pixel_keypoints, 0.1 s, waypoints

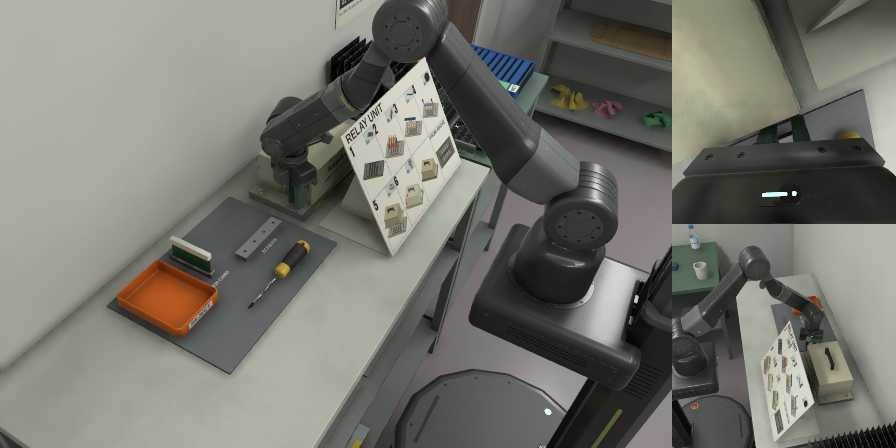R -92 -54 1362, 1 71 70, 64 54 -55, 18. Base. Camera 934, 5 -74 -68

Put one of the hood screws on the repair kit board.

R456407503456463500462470507 B500500500
